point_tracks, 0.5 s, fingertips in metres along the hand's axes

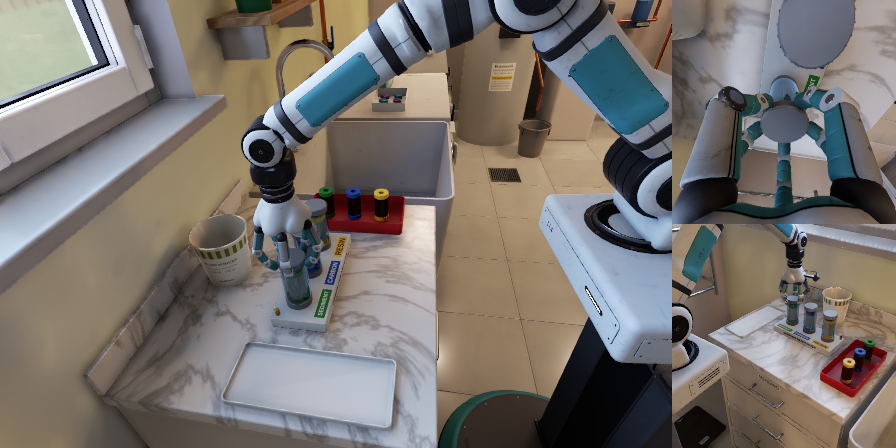R -90 69 763, 8 81 59, 62 42 -67, 54, tips 0 -34 147, 33 -11 147, 21 28 147, -20 28 147, -32 -10 147. Base. Camera 650, -8 -81 -59
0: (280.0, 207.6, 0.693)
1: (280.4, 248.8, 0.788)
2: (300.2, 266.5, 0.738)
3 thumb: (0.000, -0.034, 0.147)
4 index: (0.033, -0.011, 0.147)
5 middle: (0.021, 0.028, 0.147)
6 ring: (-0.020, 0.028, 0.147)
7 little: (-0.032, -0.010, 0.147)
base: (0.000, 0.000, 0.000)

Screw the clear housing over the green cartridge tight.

0: (280.1, 207.8, 0.693)
1: (295.6, 248.8, 0.784)
2: (284.2, 266.7, 0.742)
3 thumb: (0.000, 0.001, 0.127)
4 index: (-0.011, 0.003, 0.117)
5 middle: (-0.007, -0.010, 0.116)
6 ring: (0.007, -0.009, 0.117)
7 little: (0.011, 0.003, 0.117)
